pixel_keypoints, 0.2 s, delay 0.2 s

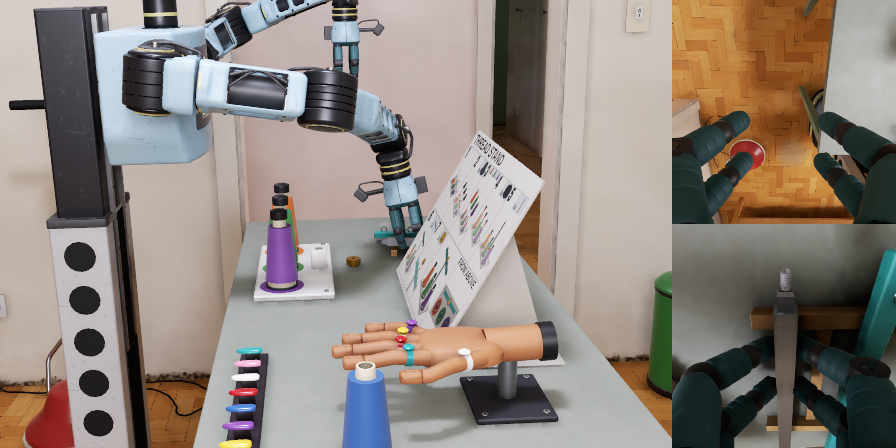R 151 33 1665, 24 94 23, 12 -26 96, 7, tips 19 -11 130, 19 13 131, -19 13 131, -19 -11 131. L 24 -342 1967, 2 96 27, 4 27 -96, 50, tips 19 33 131, 19 -33 131, -19 -33 131, -19 33 131. Base. Camera 510, -3 -96 -27

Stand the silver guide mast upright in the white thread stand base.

R569384487573474491575471486t500520489i500469480m500468479r500532479 L508205500t500500500i500500500m500500500r500500500
